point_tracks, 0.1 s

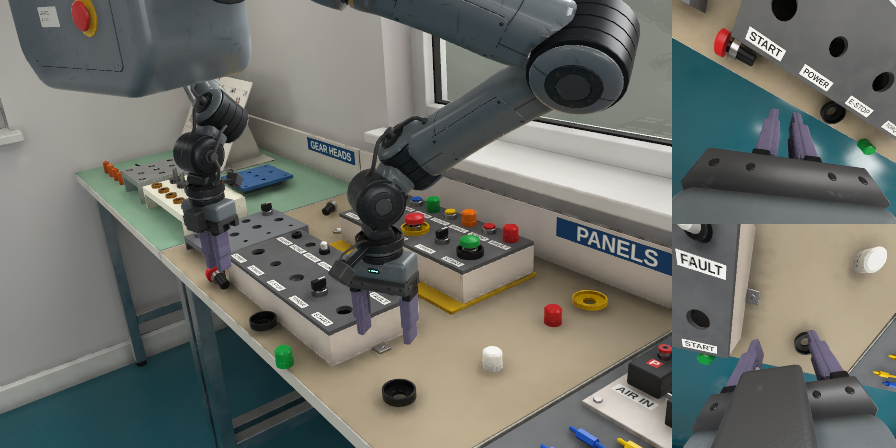R 76 156 991, 10 92 37, 86 11 -49, 65. L -218 70 1230, 10 92 37, 79 15 -59, 18. Base. Camera 601, -10 -92 -37
0: (379.9, 254.7, 0.946)
1: (360.6, 322.1, 1.012)
2: (411.8, 332.6, 0.970)
10: (206.6, 200.1, 1.185)
11: (224.5, 262.5, 1.219)
12: (210.5, 258.7, 1.241)
base: (0.000, 0.000, 0.000)

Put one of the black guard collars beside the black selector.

0: (387.6, 279.7, 0.916)
1: (366.8, 347.9, 0.980)
2: (420.7, 359.1, 0.940)
10: (206.6, 200.2, 1.185)
11: (224.5, 262.5, 1.219)
12: (210.5, 258.6, 1.241)
